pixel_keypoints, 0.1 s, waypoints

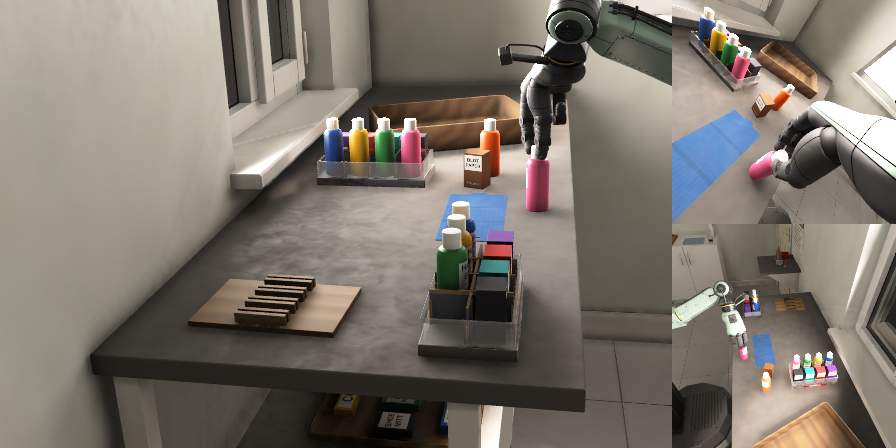R 343 -132 1404, 6 94 34, 2 -34 94, 15, tips 20 38 148, 31 73 150, 8 71 150, -13 48 75. Base. Camera 482, -6 -94 -34

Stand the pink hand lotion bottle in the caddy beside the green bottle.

R702251492702360497699356488t500506499i499497499m500496499r500500497 B500500500
